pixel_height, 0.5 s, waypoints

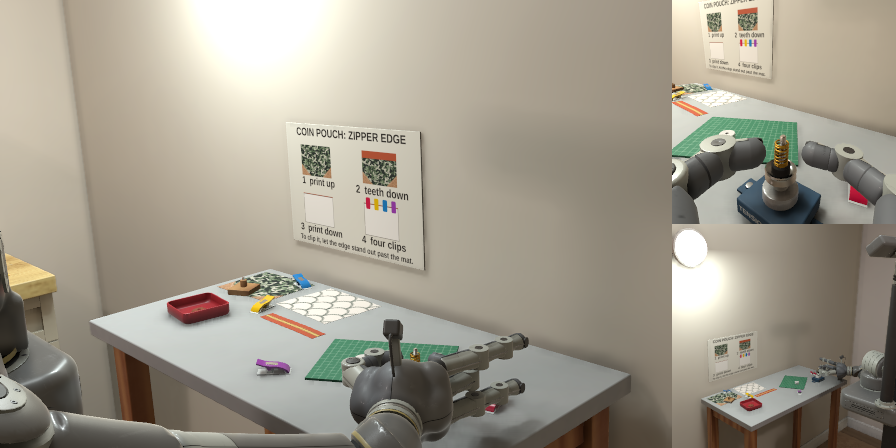R 79 401 947, 23 0 97, 97 0 -23, 29, tips 0 -27 158, 30 124 157, 0 25 161, -30 120 161. Base. Camera 476, -1 23 97, 100 6 0

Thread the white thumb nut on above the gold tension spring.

R413312133487499501499t500500500i500501499m500500500r500506494 B500500500
